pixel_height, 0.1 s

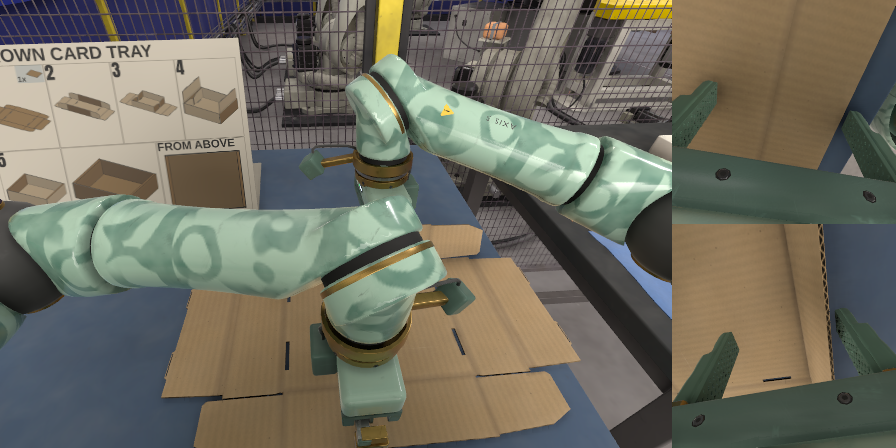R 56 335 342, 1 100 -4, -12 4 99, 85. L 23 364 159, 0 100 5, 9 5 -99, 110. Base. Head -3 40. Camera 383, 0 64 77, 100 0 0

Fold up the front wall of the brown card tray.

R378250045501500500500 L356387024501500500500 B500500500
